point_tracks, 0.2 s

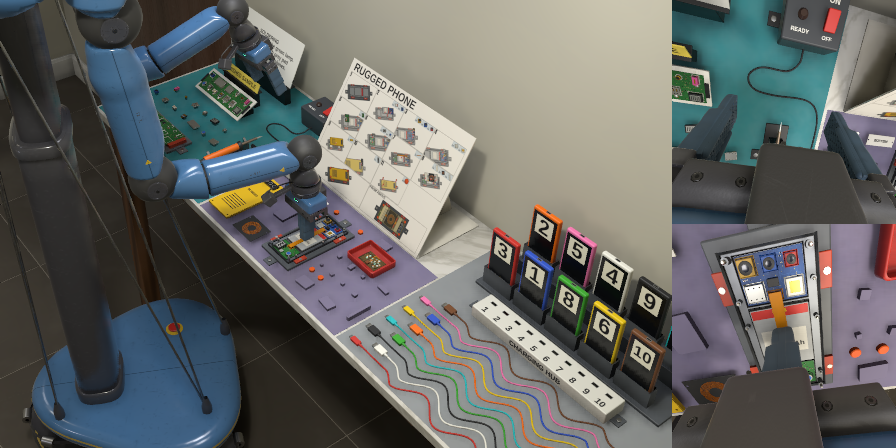R -65 21 2153, 1 76 64, 61 51 -61, 0. L -168 -354 2382, 32 64 70, 60 43 -67, 94. Base. Camera 2235, 0 -76 -65
0: (304.6, 190.3, 2.076)
1: (303.4, 230.0, 2.159)
2: (308.7, 234.5, 2.147)
10: (248.9, 43.7, 2.298)
11: (280.4, 88.5, 2.343)
12: (255.0, 73.6, 2.420)
base: (0.000, 0.000, 0.000)

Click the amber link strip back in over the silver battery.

0: (305.1, 195.0, 2.083)
1: (303.6, 234.3, 2.167)
2: (308.8, 238.9, 2.154)
10: (250.0, 44.1, 2.299)
11: (281.3, 88.9, 2.344)
12: (255.9, 73.9, 2.421)
